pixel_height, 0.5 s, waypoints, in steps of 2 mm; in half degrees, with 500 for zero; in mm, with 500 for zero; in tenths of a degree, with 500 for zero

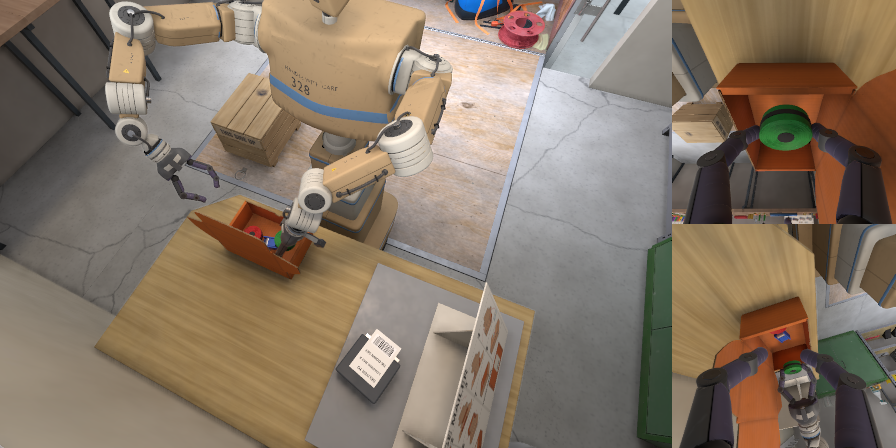R -397 797 504, 52 82 -24, 65 -20 73, 37, tips 0 -27 146, 0 27 146. L -178 866 380, -35 92 17, -40 1 -92, 54, tips 0 38 146, 0 -33 147. Base. Camera 1833, -4 90 44, 100 4 0

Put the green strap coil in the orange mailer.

R207190518500500500499t500500500i500500500 L286246448499504503485t500488498i500518496 B500500500
